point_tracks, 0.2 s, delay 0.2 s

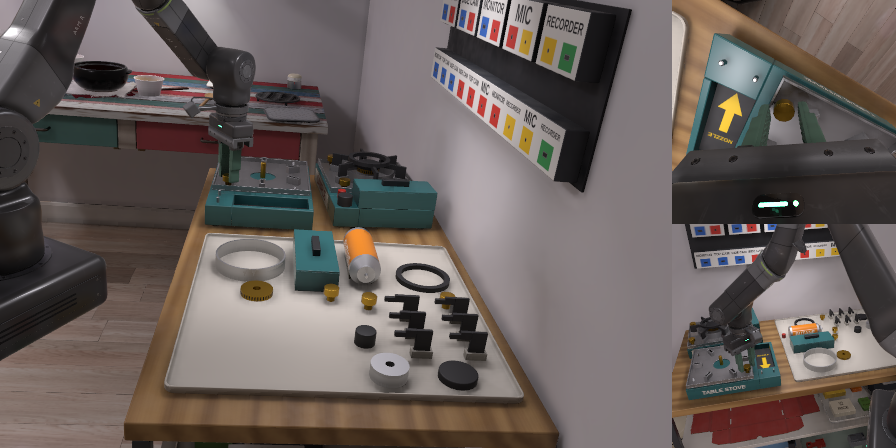R -230 -108 1359, -10 92 38, -60 -36 71, 33. Base. Camera 532, 10 -92 -39
0: (230.0, 117.8, 1.313)
1: (234.0, 176.6, 1.341)
2: (222.2, 169.0, 1.378)
base: (0.000, 0.000, 0.000)

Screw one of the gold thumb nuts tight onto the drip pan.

0: (229.8, 117.7, 1.313)
1: (230.9, 173.9, 1.353)
2: (224.8, 171.3, 1.365)
